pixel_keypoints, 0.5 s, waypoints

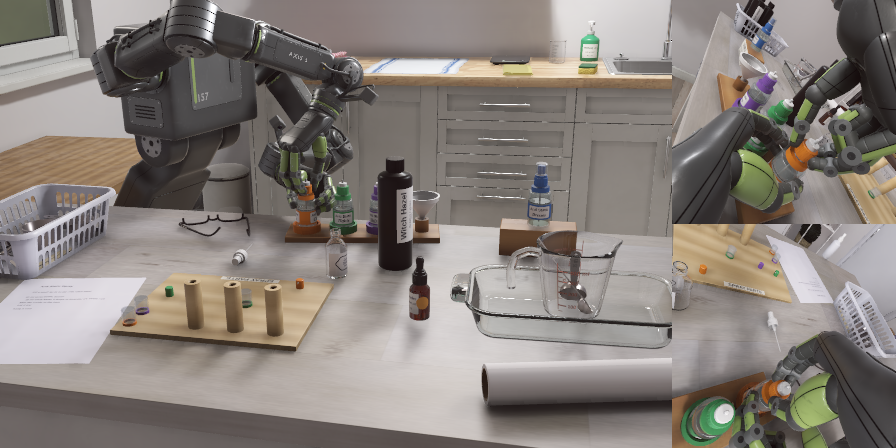R -56 -72 1483, 2 95 32, -78 22 -58, 14, tips 15 31 124, 23 60 125, 6 61 125, -10 43 56, -22 42 51. L -56 -39 1500, -16 55 -82, -99 -3 17, 32, tips 15 -23 124, 23 -71 125, 6 -70 125, -10 -43 56, -22 -42 51. Base. Camera 512, -3 -95 -32

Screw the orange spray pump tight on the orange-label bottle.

R467348500477437505461446495t500492500i500509500m500509500r500499502l501499501 L481422500461468499479469501t501477494i499512497m499511496r500500500l500500500 B500500500
